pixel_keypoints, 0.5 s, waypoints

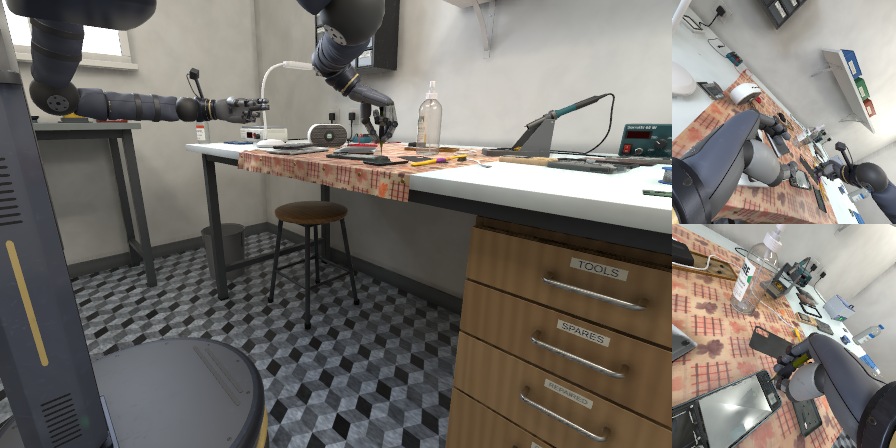R 113 -219 863, 16 94 32, 99 -15 -5, 1, tips 15 38 123, 25 56 125, 5 53 124, -9 40 61, -21 40 55. L -229 -357 1012, 85 15 -50, -53 25 -81, 35, tips 15 -22 124, 24 -72 125, 6 -72 125, -10 -40 66, -22 -39 59. Base. Camera 856, 0 -96 -29

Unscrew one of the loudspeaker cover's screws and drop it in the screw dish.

R540299493541375496546374502t501514495i498491497m501495498r500501496l500501497 L395322500418320504428321497t500500500i500500500m500500500r500500500l500500499 B500500500
